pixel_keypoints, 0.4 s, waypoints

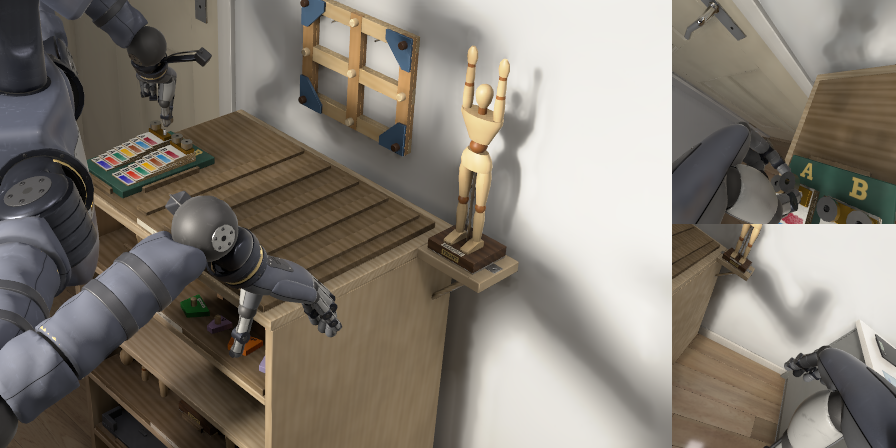R -72 136 1394, -3 85 53, 84 -26 48, 96, tips 15 -12 123, 21 106 124, 4 106 125, -13 107 122, -28 104 102. L -338 -216 2246, -3 85 53, 0 53 -85, 8, tips 15 -31 124, 15 -63 125, 7 -45 63, -10 -42 56, -22 -41 51. Base. Camera 1109, 4 -85 -53

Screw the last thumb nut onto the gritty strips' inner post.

R444540502402682501482640501 L326262499328348501330341498t501487496i502513496m500501501r500500500l501502501 B501500500
